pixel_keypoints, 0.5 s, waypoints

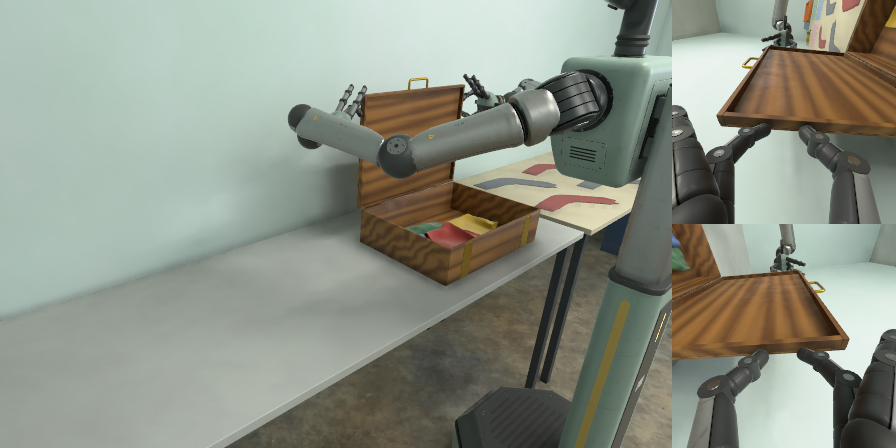R 482 -446 1695, -91 16 -38, 1 -91 -41, 32, tips 0 -27 145, 23 102 129, 0 23 147, -23 103 129. L 68 -311 1380, 58 -31 76, -2 92 39, 32, tips 0 26 145, 23 -102 129, 0 -23 147, -23 -102 129. Base. Camera 684, 2 -91 -41

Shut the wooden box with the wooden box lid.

R660326482634340480640315473t500497501i500500499m500504501r500500500 L511365480534367481536338472t500502501i500500500m500496501r500500500 B500500500
